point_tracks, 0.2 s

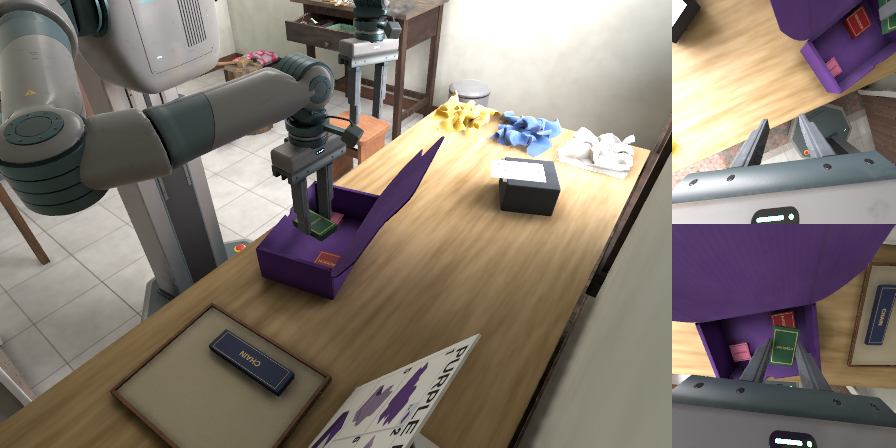R -39 -8 795, 3 77 63, -67 48 -56, 44. L 69 -251 993, -1 83 56, -81 32 -49, 56. Base. Camera 617, -4 -77 -63
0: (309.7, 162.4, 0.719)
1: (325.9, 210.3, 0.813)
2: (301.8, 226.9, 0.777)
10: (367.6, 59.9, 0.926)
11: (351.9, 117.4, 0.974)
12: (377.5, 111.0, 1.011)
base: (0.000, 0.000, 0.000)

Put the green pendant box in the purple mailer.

0: (331.5, 156.1, 0.770)
1: (340.1, 202.1, 0.863)
2: (328.1, 216.8, 0.828)
10: (367.7, 60.0, 0.926)
11: (351.9, 117.4, 0.974)
12: (377.5, 111.0, 1.011)
